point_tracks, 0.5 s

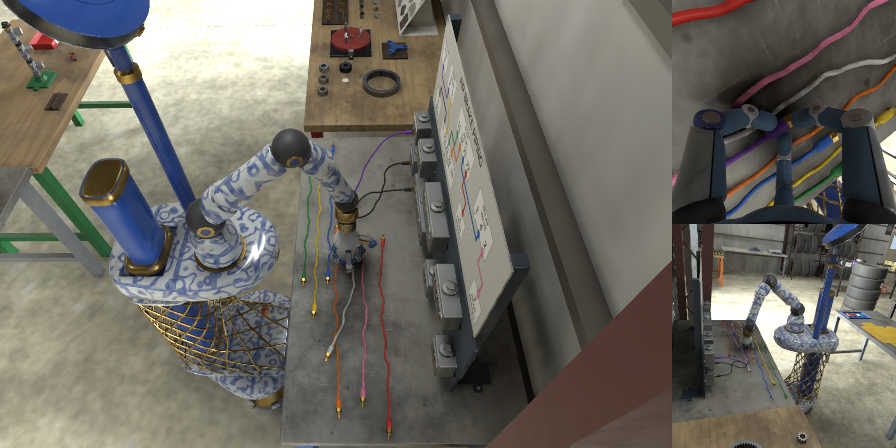R 40 142 1504, 3 86 51, -85 29 -44, 19, tips 0 -17 129, 16 8 131, -15 9 132. Base. Camera 1305, -3 -59 -81
0: (346.3, 235.1, 1.443)
1: (352.0, 263.5, 1.512)
2: (342.1, 267.4, 1.495)
3: (0.000, -0.017, 0.129)
4: (0.016, 0.008, 0.131)
5: (-0.015, 0.009, 0.132)
base: (0.000, 0.000, 0.000)

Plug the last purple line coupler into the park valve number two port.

0: (346.2, 232.6, 1.459)
1: (350.0, 264.9, 1.508)
2: (344.4, 266.6, 1.498)
3: (0.000, -0.013, 0.129)
4: (0.007, 0.004, 0.126)
5: (-0.005, 0.003, 0.126)
